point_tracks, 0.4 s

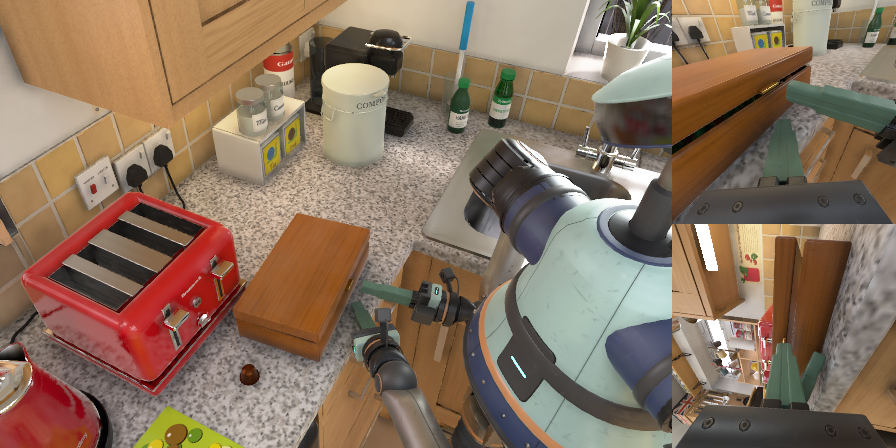R 62 124 1042, -97 -25 7, -13 71 69, 0. L 43 169 1067, -24 -39 89, 97 -18 18, 0. Camera 853, 1 -74 -67
0: (426.5, 302.3, 1.034)
1: (367.4, 283.3, 1.035)
2: (365.6, 289.7, 1.049)
10: (374.8, 342.1, 0.960)
11: (361.3, 306.0, 1.069)
12: (351.8, 308.1, 1.065)

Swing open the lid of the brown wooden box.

0: (422.3, 300.1, 1.023)
1: (362.5, 279.3, 1.027)
2: (360.6, 292.6, 1.054)
10: (378.6, 340.4, 0.956)
11: (363.0, 307.2, 1.066)
12: (353.4, 309.4, 1.062)
